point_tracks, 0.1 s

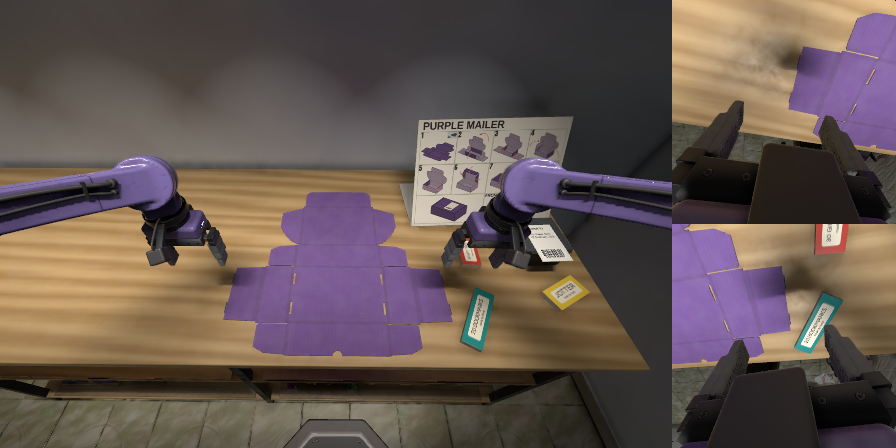R 281 74 591, -7 64 76, 100 3 8, 94. L -290 70 597, 0 65 76, 100 0 0, 94. Base. Head 0 50. Camera 665, 0 -64 -77
0: (500.1, 221.1, 0.500)
1: (443.8, 258.2, 0.587)
2: (496.5, 259.1, 0.596)
10: (171.3, 218.8, 0.505)
11: (223.7, 256.5, 0.596)
12: (169.4, 256.2, 0.597)
base: (0.000, 0.000, 0.000)
head: (0.001, 0.872)

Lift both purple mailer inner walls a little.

0: (504.8, 220.7, 0.502)
1: (450.9, 257.9, 0.594)
2: (505.5, 258.4, 0.594)
10: (171.2, 218.8, 0.505)
11: (223.6, 256.5, 0.596)
12: (169.3, 256.3, 0.597)
